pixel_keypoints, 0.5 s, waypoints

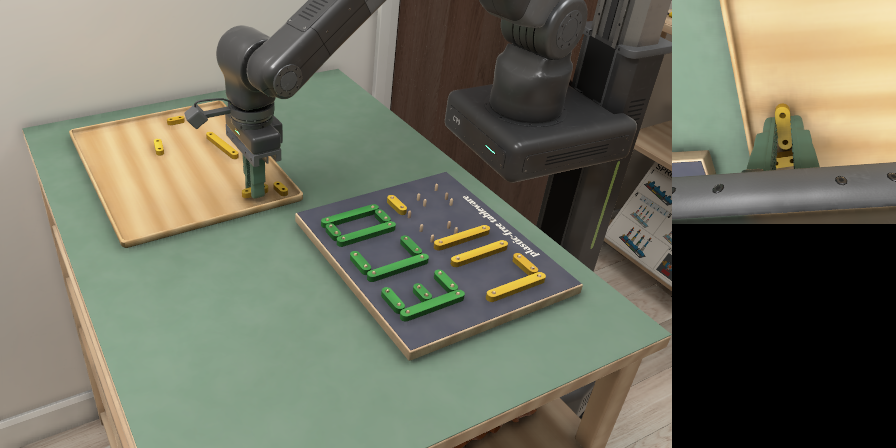R -132 -61 1141, -3 81 59, -49 -53 69, 13. Base. Camera 654, 3 -81 -59

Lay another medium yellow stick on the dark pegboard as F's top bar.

R450318459451426465449417459 B500500500
